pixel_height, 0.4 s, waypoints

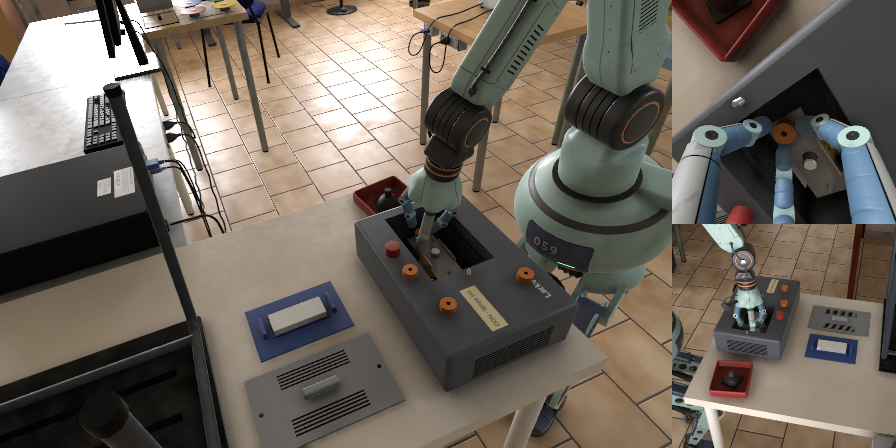R 115 582 646, -15 98 15, 70 21 -68, 29, tips 0 -23 147, 20 11 147, -19 11 146. Base. Camera 664, -6 65 76, 100 9 0

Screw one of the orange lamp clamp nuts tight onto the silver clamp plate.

R422230076500423500490t500505500i495498500m504498500 B500500500
